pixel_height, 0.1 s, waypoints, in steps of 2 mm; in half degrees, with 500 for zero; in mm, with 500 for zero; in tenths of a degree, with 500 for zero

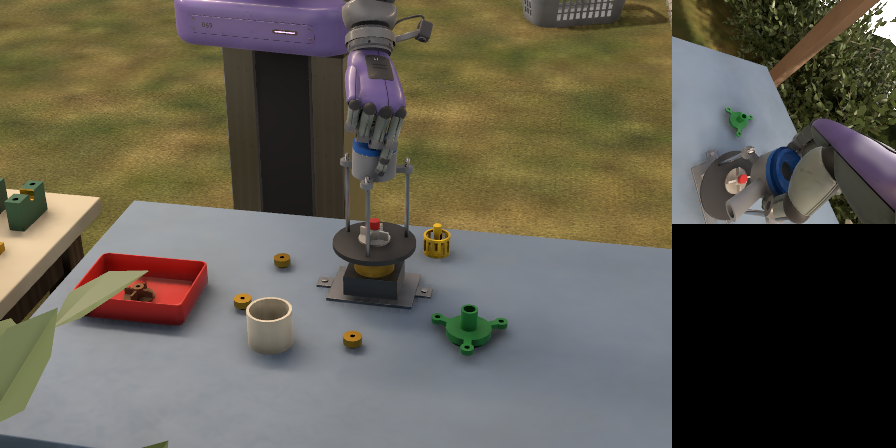R 41 553 1229, -20 98 -3, 25 2 -97, 29, tips 14 10 123, 16 77 123, 7 32 70, -8 28 64, -17 31 57. Base. Camera 1561, -1 47 88, 100 2 0

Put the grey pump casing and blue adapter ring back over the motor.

R372157503501501500485t502524495i502476496m500500500r500500500l501500501 B500500500
